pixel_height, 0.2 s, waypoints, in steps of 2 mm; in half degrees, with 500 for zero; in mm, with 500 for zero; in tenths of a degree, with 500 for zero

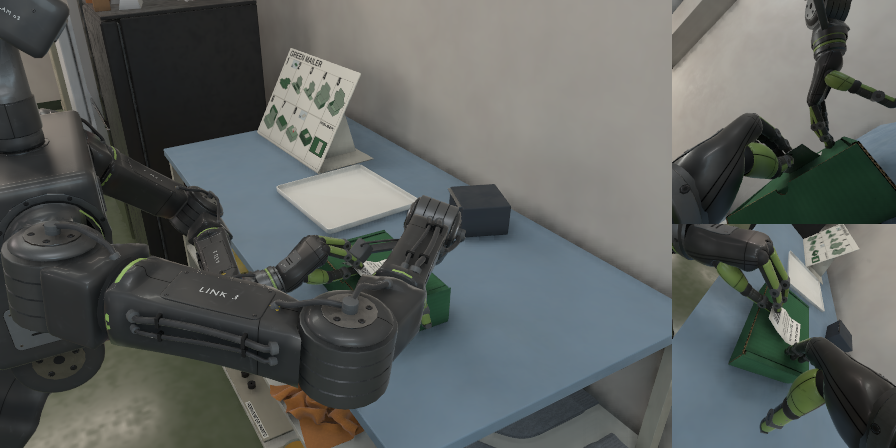R 113 587 797, 14 99 -2, -16 4 99, 96, tips 15 -12 123, 21 106 124, 4 105 126, -13 107 121, -28 104 102. L 13 571 882, 83 41 38, -38 91 -17, 0, tips 15 -41 124, 21 -53 125, 4 -53 126, -13 -48 121, -27 -50 110. Base. Camera 1437, -2 48 88, 100 3 0

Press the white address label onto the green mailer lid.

R414307418494500501499t500500500i500500500m499505500l500500500 L353265433500500500500t501493497i500503499m500504498r500500500l500500500 B500500500
